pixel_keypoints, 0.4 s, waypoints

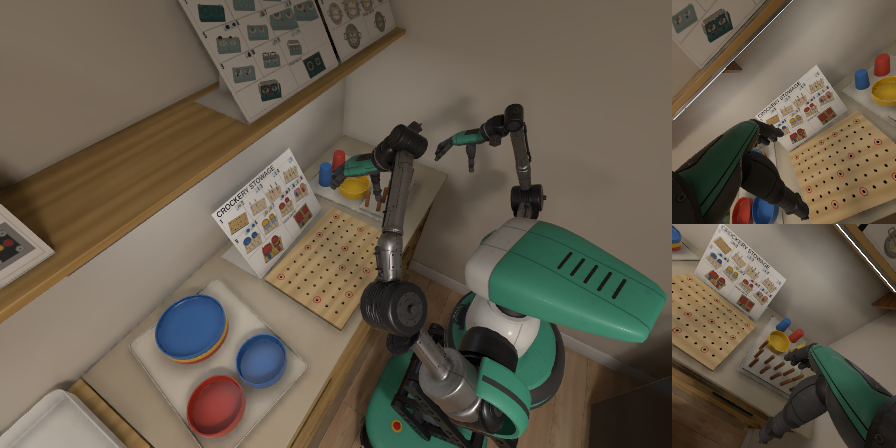R 399 -206 1067, -4 66 75, -86 -41 31, 96, tips 15 -12 123, 21 106 124, 4 106 125, -13 107 122, -28 104 102. L 60 -92 838, -3 66 75, 85 41 -32, 96, tips 15 12 123, 21 -106 124, 4 -106 125, -13 -107 122, -28 -104 102. Base. Camera 1895, 4 -65 -75

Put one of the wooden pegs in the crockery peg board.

R630361501634417501601399500 L527390500542458500504434500 B526527478
